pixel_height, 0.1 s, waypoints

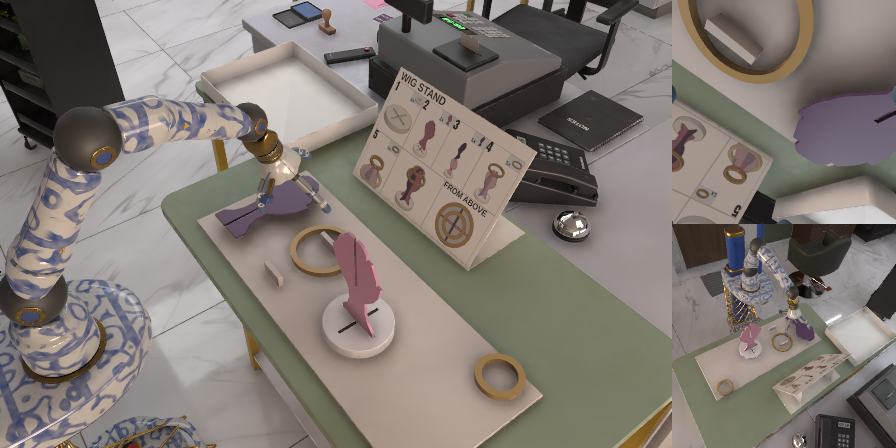R -101 914 1022, 32 92 24, -69 5 72, 142, tips 0 -90 142, 78 46 142, -79 45 141. Base. Camera 1045, -1 71 71, 100 2 0

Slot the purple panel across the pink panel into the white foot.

R291181093488535533500t500500500i500500500m500500500 B500500500
